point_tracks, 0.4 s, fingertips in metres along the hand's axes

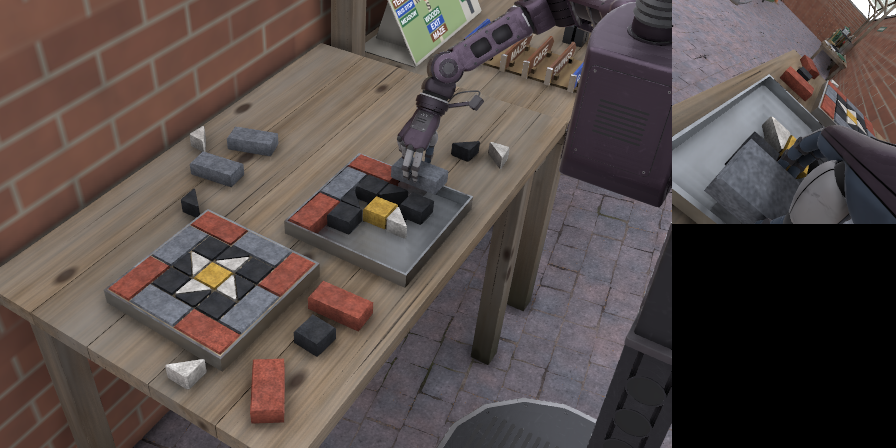R 167 -110 1548, 0 76 65, -56 54 -63, 45, tips 13 10 105, 20 67 105, 5 67 106, -8 36 47, -18 35 43. Base. Camera 1002, 0 -76 -65
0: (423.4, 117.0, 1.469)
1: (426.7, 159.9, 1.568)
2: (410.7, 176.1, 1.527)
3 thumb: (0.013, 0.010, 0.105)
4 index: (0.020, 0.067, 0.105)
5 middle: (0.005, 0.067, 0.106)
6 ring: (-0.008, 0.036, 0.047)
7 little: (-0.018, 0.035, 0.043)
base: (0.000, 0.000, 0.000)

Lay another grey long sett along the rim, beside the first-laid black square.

0: (423.5, 118.2, 1.470)
1: (424.8, 162.6, 1.565)
2: (412.7, 175.3, 1.533)
3 thumb: (0.014, 0.029, 0.101)
4 index: (0.019, 0.058, 0.104)
5 middle: (0.005, 0.058, 0.103)
7 little: (-0.018, 0.034, 0.044)
